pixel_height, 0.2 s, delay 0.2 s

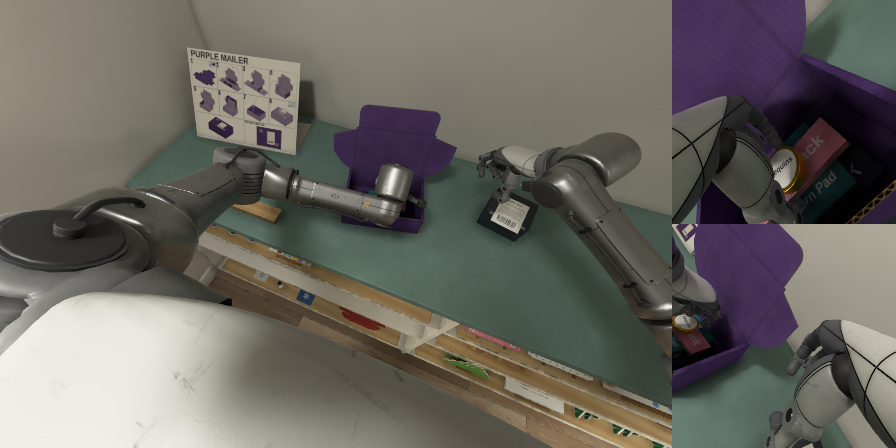R 375 497 429, -2 100 9, -25 -9 96, 29, tips 15 19 123, 16 83 124, 7 47 80, -11 43 71. L 150 656 508, -15 99 5, -31 0 -95, 40, tips 13 -12 130, 16 -90 130, 7 -46 77, -11 -44 68. Base. Head 24 57. Camera 700, 0 84 54, 100 0 0

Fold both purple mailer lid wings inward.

R486185203500500500501t500500500i500500500m500499499r500500500 L384196059500500500501t500500499i500501500m500499503r500501502 B500500500
